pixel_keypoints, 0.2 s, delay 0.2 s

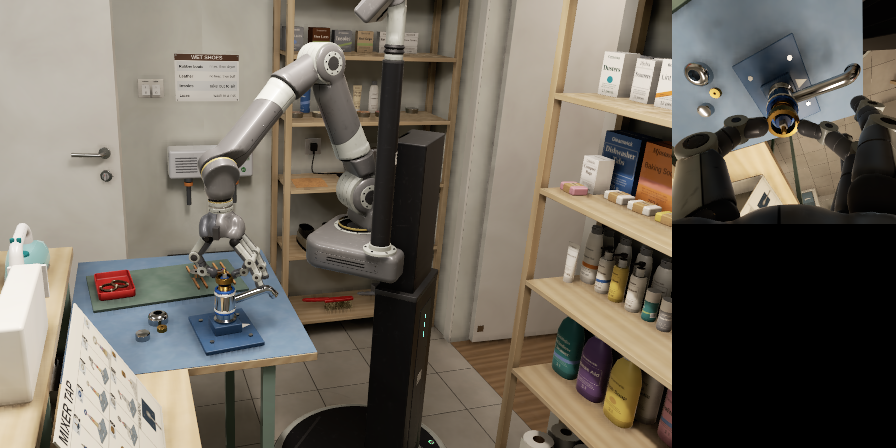R -281 132 1622, 0 94 33, 100 2 -6, 35, tips 0 -31 158, 30 95 176, 0 27 160, -30 94 176. Base. Camera 834, 5 -94 -33

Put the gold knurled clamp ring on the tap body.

R386519504381584503396585504t500504498i500500500m500493497r500500500 B500500500
